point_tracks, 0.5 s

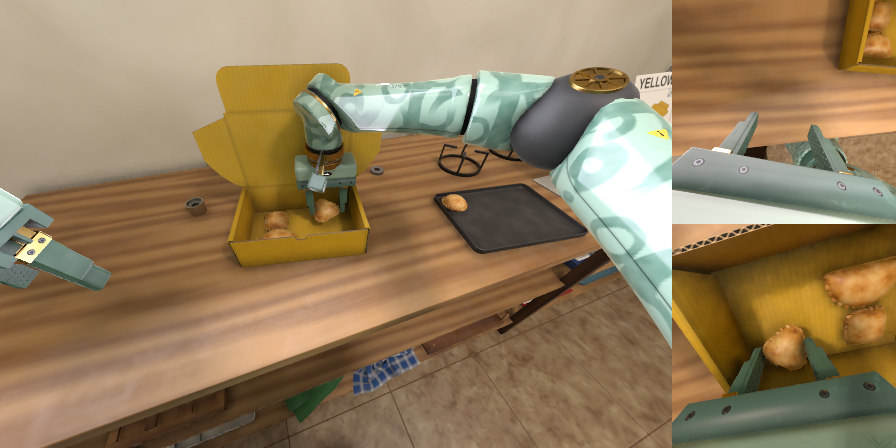R -20 -38 499, -1 66 75, -99 9 -9, 56. L -296 56 236, -2 58 81, 100 3 1, 70. Base. Camera 366, 0 -71 -70
0: (324.2, 159.0, 0.409)
1: (342.6, 204.6, 0.502)
2: (308.8, 207.5, 0.496)
10: (-138.7, 200.2, 0.139)
11: (97.1, 276.8, 0.237)
12: (11.2, 274.4, 0.236)
base: (0.000, 0.000, 0.000)

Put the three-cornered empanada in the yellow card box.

0: (324.9, 167.1, 0.420)
1: (341.9, 210.3, 0.513)
2: (310.5, 213.1, 0.507)
10: (-138.4, 200.3, 0.139)
11: (97.2, 276.8, 0.237)
12: (11.3, 274.4, 0.236)
